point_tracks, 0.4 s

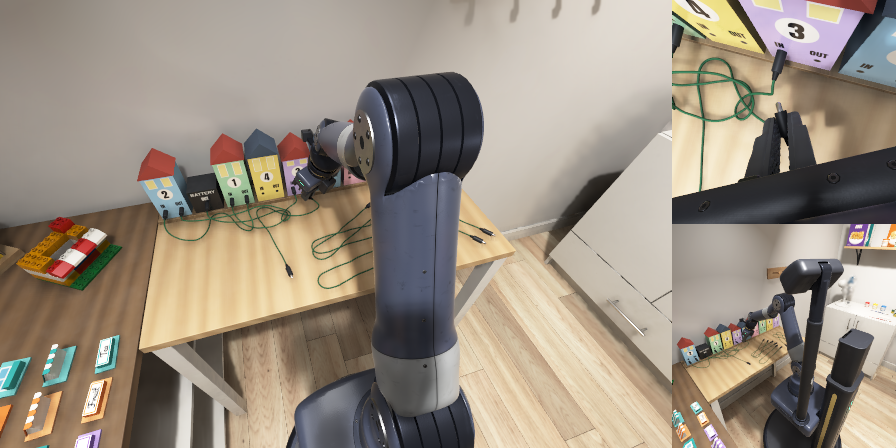R -74 -80 780, -32 40 86, 67 -54 50, 11. Base. Head -16 48. Camera 600, 0 -67 -74
0: (319.5, 167.4, 0.677)
1: (302.8, 195.7, 0.772)
2: (311.2, 190.0, 0.788)
base: (0.000, 0.000, 0.000)
head: (-0.286, 0.833)

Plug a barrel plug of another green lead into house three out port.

0: (310.5, 165.6, 0.699)
1: (304.3, 187.8, 0.810)
2: (311.4, 186.4, 0.814)
